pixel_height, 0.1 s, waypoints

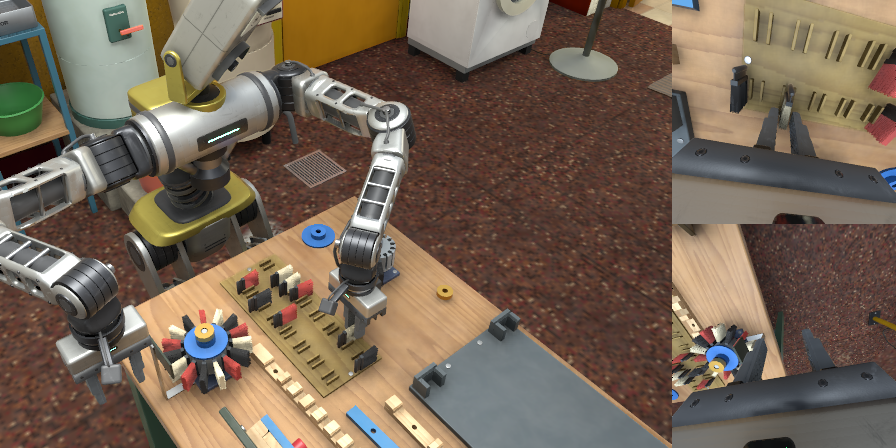R -301 823 554, 0 100 0, -78 0 -62, 50. L 59 969 786, 0 100 0, -62 0 79, 18. Base. Camera 1010, 2 67 74, 100 -2 0

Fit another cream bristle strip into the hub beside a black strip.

R118383187500500500500 L354326040500500500482 B500500500
